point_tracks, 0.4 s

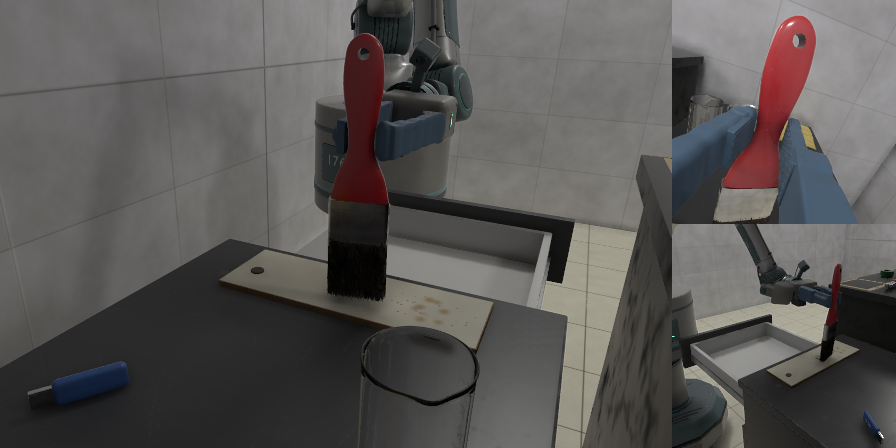R 15 -86 503, -50 34 -79, -86 -23 45, 27. Camera 293, 3 -93 -36
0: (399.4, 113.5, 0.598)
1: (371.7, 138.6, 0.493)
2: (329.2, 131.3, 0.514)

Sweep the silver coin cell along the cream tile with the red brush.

0: (398.2, 121.9, 0.602)
1: (363.4, 147.3, 0.500)
2: (334.9, 142.2, 0.514)
